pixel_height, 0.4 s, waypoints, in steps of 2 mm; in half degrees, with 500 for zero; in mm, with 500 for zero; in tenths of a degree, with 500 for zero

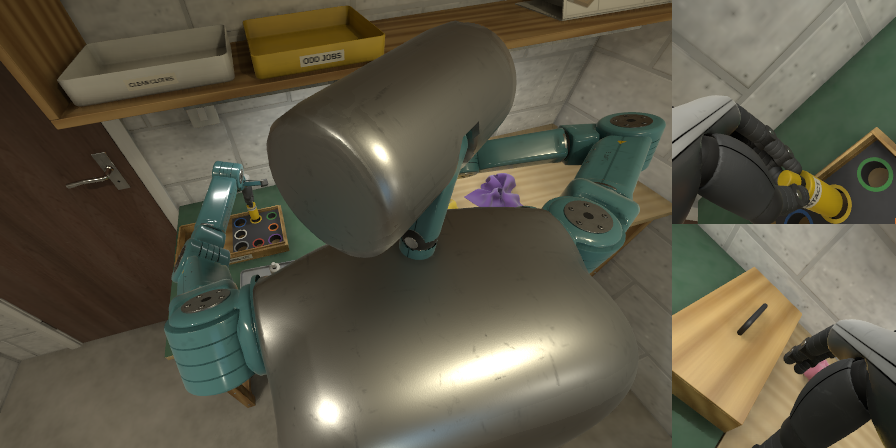R 202 605 631, 0 100 0, -27 0 96, 96, tips 15 -12 123, 21 106 124, 4 106 125. L -327 692 735, 0 100 -1, 27 -1 -96, 9, tips 15 -32 124, 21 -57 125, 4 -56 124. Base. Camera 1609, -4 75 66, 100 6 0

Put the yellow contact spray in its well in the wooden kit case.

R418196502 L250202455501500499491t502485495i500512495m500504498 B500500500
